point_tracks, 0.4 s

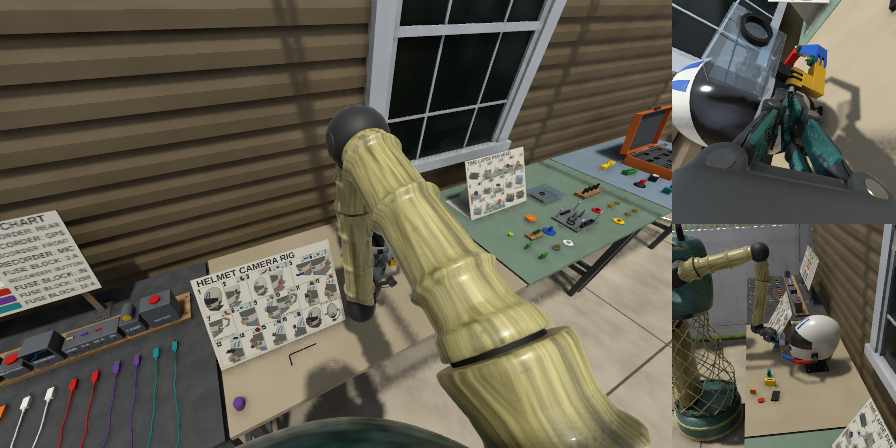R 158 129 942, 38 -47 79, 10 88 47, 5. Base. Head -15 40. Camera 1685, 0 -77 -64
0: (370.0, 280.9, 0.846)
1: (379.1, 256.2, 0.936)
2: (379.3, 261.9, 0.947)
base: (0.000, 0.000, 0.000)
head: (-0.258, 0.699)

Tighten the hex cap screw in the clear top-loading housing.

0: (368.9, 288.3, 0.865)
1: (379.3, 258.0, 0.930)
2: (378.2, 261.0, 0.946)
